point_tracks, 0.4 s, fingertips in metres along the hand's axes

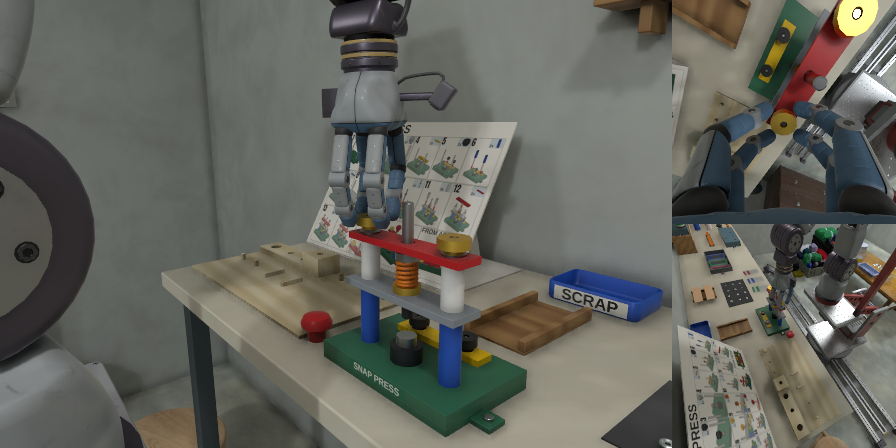R 39 -14 535, 3 97 23, -38 22 -90, 22, tips 18 -19 147, 18 19 147, -18 19 146, -18 -18 147. Camera 1104, -2 -97 -22
0: (368.7, 99.5, 0.508)
1: (375.6, 206.7, 0.554)
2: (363.9, 214.0, 0.516)
3 thumb: (0.018, -0.019, 0.147)
4 index: (0.018, 0.019, 0.147)
5 middle: (-0.018, 0.019, 0.146)
6 ring: (-0.018, -0.018, 0.147)

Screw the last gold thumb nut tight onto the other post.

0: (369.5, 96.1, 0.507)
1: (361.1, 204.0, 0.553)
2: (380.0, 210.3, 0.516)
3 thumb: (0.018, -0.020, 0.146)
4 index: (0.018, 0.019, 0.146)
6 ring: (-0.018, -0.020, 0.146)
